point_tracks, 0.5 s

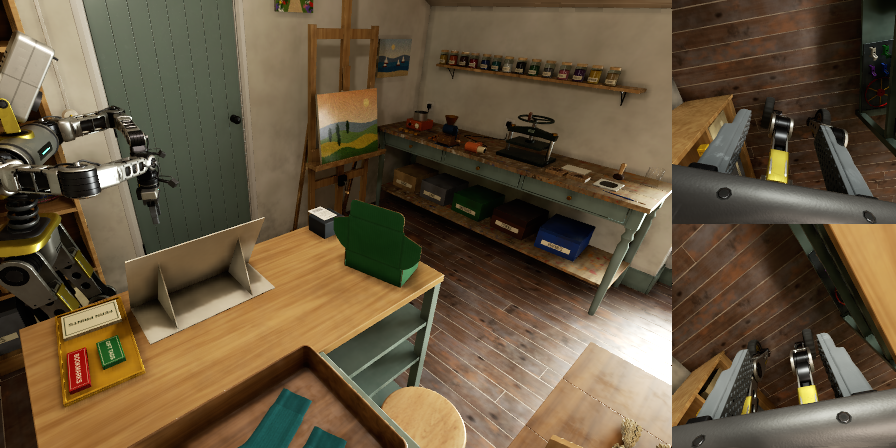R -659 -28 1384, -3 87 48, 31 47 -83, 60. L -807 -159 1608, -3 88 47, 31 46 -83, 60. Base. Camera 845, 4 -88 -48
0: (148.8, 185.2, 1.326)
1: (156.5, 210.5, 1.417)
2: (154.7, 220.4, 1.351)
10: (139.8, 158.7, 1.551)
11: (144.9, 189.3, 1.574)
12: (146.9, 182.3, 1.641)
base: (0.000, 0.000, 0.000)

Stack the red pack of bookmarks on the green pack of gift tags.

0: (149.1, 185.3, 1.326)
1: (156.7, 210.6, 1.417)
2: (154.9, 220.4, 1.351)
10: (140.1, 158.7, 1.551)
11: (145.0, 189.3, 1.575)
12: (147.1, 182.3, 1.641)
base: (-0.042, 0.000, -0.027)
